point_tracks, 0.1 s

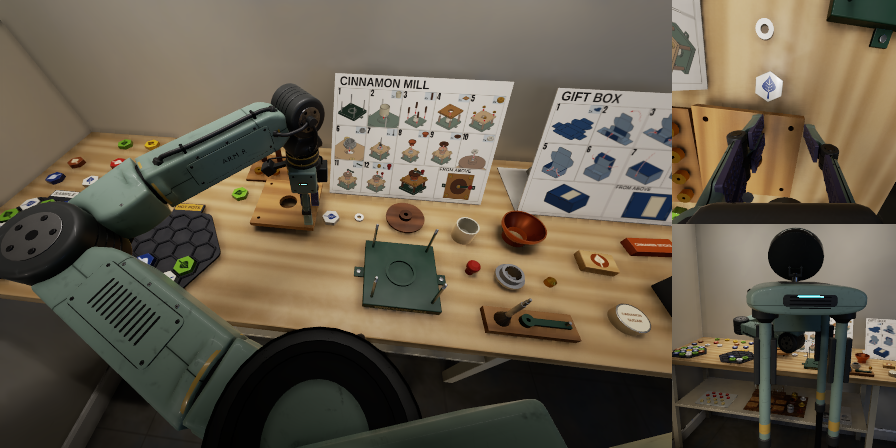R -65 -36 629, 0 62 78, 1 78 -62, 50. Base. Head -10 52. Camera 541, 0 -62 -79
0: (303.5, 169.1, 0.535)
1: (308.8, 197.5, 0.651)
2: (307.1, 219.5, 0.608)
base: (0.000, 0.000, 0.000)
head: (-0.174, 0.905)

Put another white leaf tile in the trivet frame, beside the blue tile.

0: (322.8, 166.9, 0.552)
1: (325.7, 194.7, 0.668)
2: (323.0, 215.9, 0.625)
